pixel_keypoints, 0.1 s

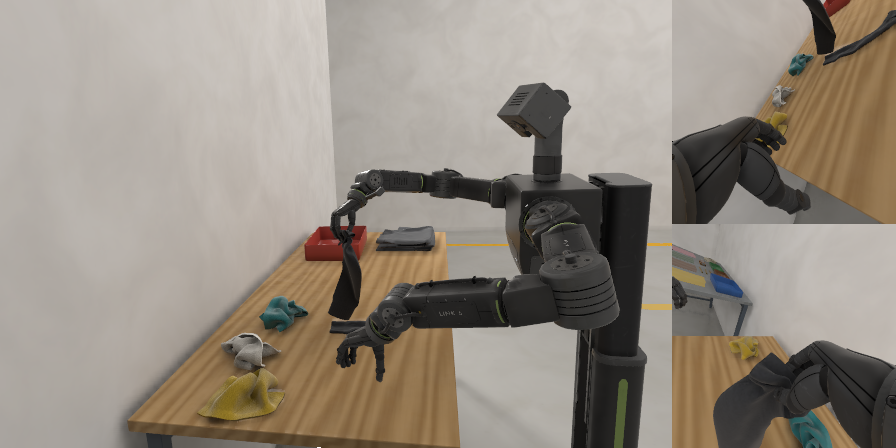R 26 38 1460, 3 100 -9, -90 -2 -44, 2, tips 11 36 102, 18 50 105, 3 50 105, -11 45 102, -23 47 92. L 59 296 1006, 0 96 28, 69 21 -70, 66, tips 12 0 104, 18 -78 105, 4 -79 105, -11 -79 102, -23 -80 90. Base. Camera 676, -6 -97 -22

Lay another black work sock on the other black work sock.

R507458500509517499505517502t503510496i499493498m500497498r500500500 L529634500544727498512699502t500500500i500500500m500500500r500500500l500500500 B500500500
